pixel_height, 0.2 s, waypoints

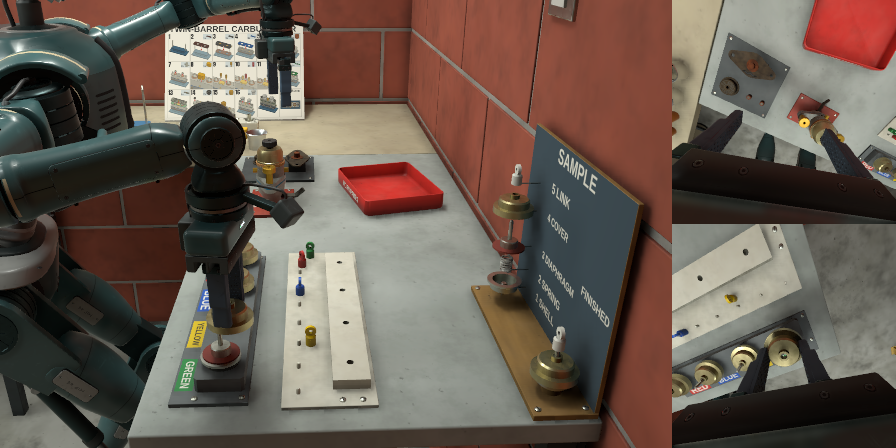R -126 397 648, 2 100 1, -14 1 -99, 41. L -119 299 1333, 0 100 0, 30 0 -96, 110. Base. Camera 504, 0 41 91, 100 0 0

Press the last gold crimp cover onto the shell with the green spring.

R219311096500500500491 L278093205 B500500500
